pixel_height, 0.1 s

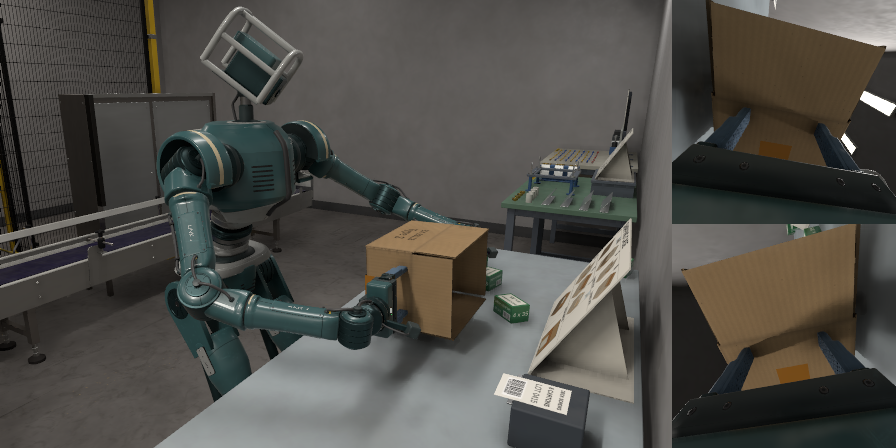R 143 429 1022, 51 1 86, 4 100 -4, 90. L 297 428 1269, -54 -1 -84, -5 -100 4, 90. Base. Camera 577, 0 26 97, 100 0 0

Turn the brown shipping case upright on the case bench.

R401290149489490481499 L445256147491511479499 B500500500
